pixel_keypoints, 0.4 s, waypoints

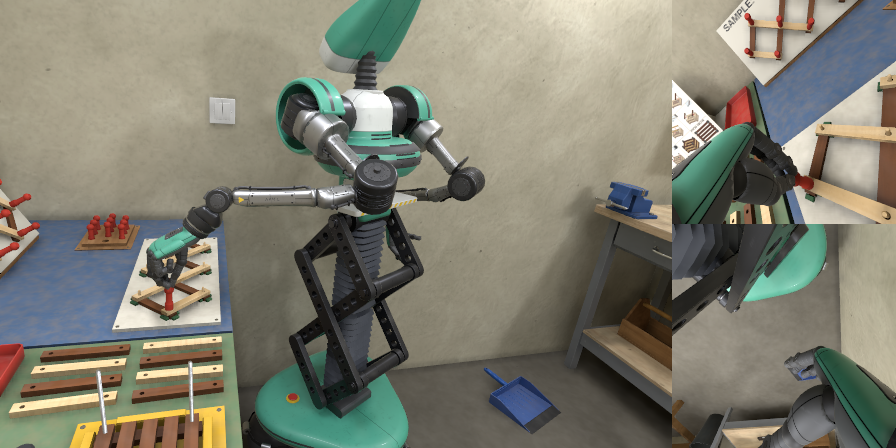R 271 95 1518, 77 51 -39, -27 80 54, 96, tips 15 -12 123, 21 106 124, 4 106 125, -13 107 122, -28 104 102. L -365 126 928, -11 95 31, 96 2 29, 0, tips 15 -41 124, 23 -50 125, 6 -48 124, -10 -41 60, -22 -40 55. Base. Camera 557, 9 -94 -34

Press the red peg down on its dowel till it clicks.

R547512499580519499569556499t500500500i500500500m500500500r500500500 L327492518337568520321569517t500512501i501490500m501483502r500500502l501500504 B500500500
